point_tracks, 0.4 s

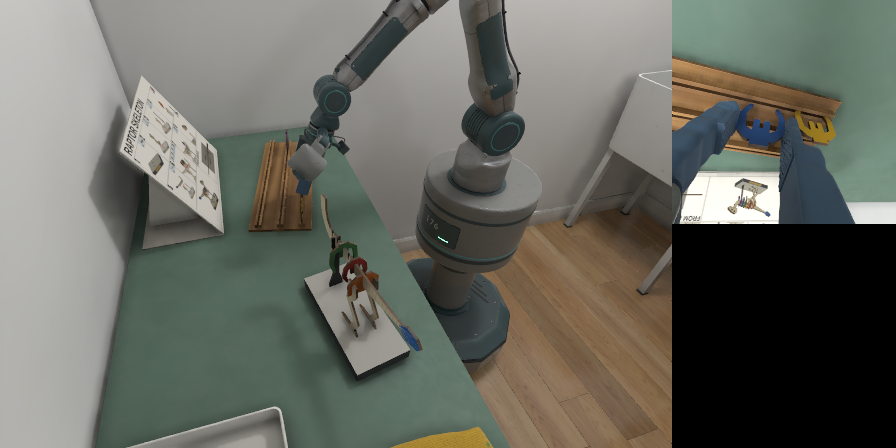R -86 -91 973, -31 79 53, 5 57 -82, 49. Camera 649, 0 -75 -66
0: (314.7, 146.1, 0.909)
1: (302.1, 181.2, 1.001)
2: (301.5, 194.5, 0.944)

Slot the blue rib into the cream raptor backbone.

0: (314.9, 119.4, 0.852)
1: (299.8, 161.5, 0.936)
2: (305.6, 173.3, 0.884)
